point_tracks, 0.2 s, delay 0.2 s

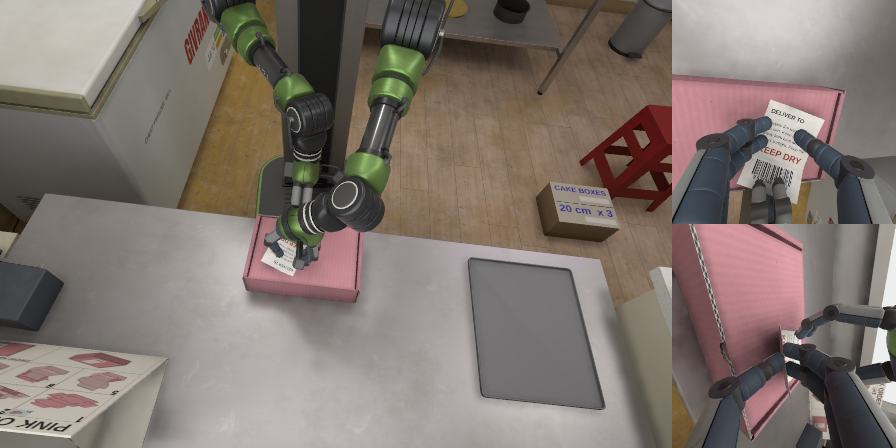R -79 2 850, -12 99 8, 1 8 -100, 0, tips 0 -6 144, 12 6 146, -12 6 146. L -98 63 810, -29 49 82, -95 -23 -20, 25, tips 0 19 145, 12 -22 148, -12 -25 149. Base. Camera 1624, 8 -51 -85
0: (304.9, 169.0, 0.840)
1: (299.2, 223.5, 0.860)
2: (298.5, 224.3, 0.840)
3: (0.000, -0.006, 0.144)
4: (0.012, 0.006, 0.146)
5: (-0.012, 0.006, 0.146)
10: (300.5, 225.0, 0.711)
11: (277.5, 250.8, 0.805)
12: (298.8, 255.4, 0.814)
13: (0.000, 0.019, 0.145)
14: (0.012, -0.022, 0.148)
15: (-0.012, -0.025, 0.149)
base: (0.000, 0.000, 0.000)

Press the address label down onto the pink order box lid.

0: (304.8, 169.1, 0.840)
1: (299.2, 223.5, 0.860)
2: (298.5, 224.2, 0.840)
3: (0.000, 0.005, 0.139)
4: (0.012, -0.003, 0.142)
5: (-0.012, -0.003, 0.142)
10: (344.4, 228.2, 0.707)
11: (317.3, 254.0, 0.801)
12: (336.1, 258.1, 0.810)
14: (0.012, -0.018, 0.147)
15: (-0.012, -0.018, 0.147)
